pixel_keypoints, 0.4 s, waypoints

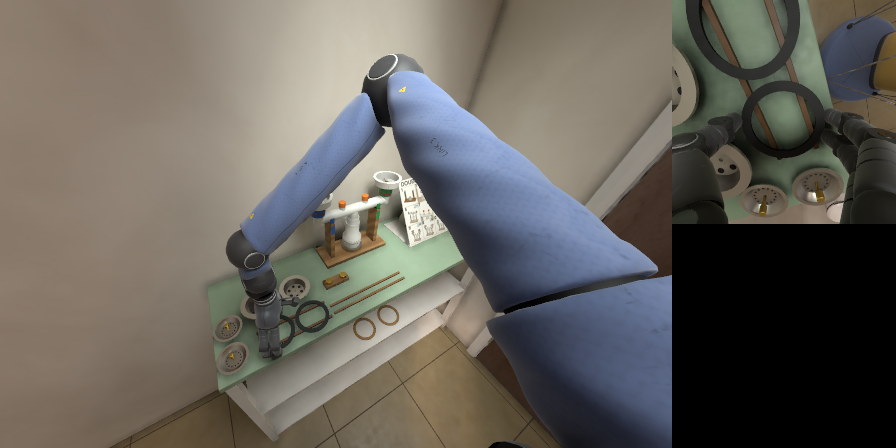R -186 333 702, 0 78 62, 8 62 -78, 107, tips 0 -67 177, 15 61 178, -15 62 178. Base. Head -8 38. Camera 719, 0 -79 -62

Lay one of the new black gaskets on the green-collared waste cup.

R432622486441629481437682496t500504500i500497500m500496500 B500500500 E501500
